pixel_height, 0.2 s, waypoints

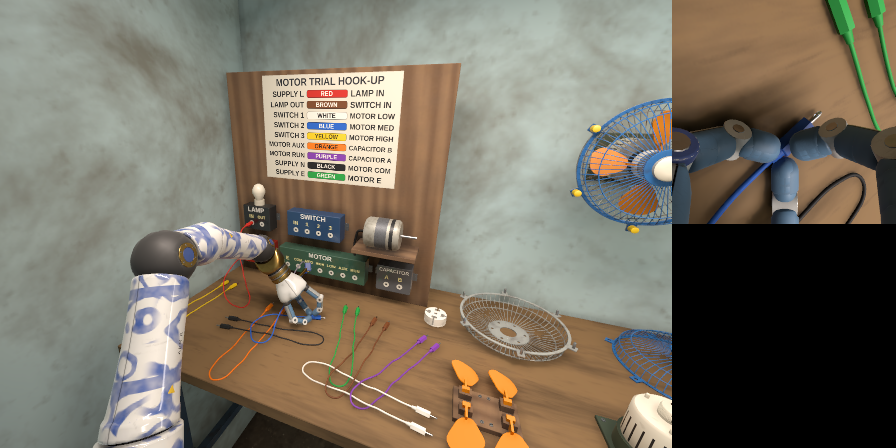R -57 541 730, 56 83 -5, 33 -28 -90, 9, tips 0 -12 133, 12 6 133, -10 7 133. Base. Camera 547, 1 33 94, 100 -2 0

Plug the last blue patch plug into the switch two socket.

R312317003499500500491t500500500i498500499m503498500 B500500500
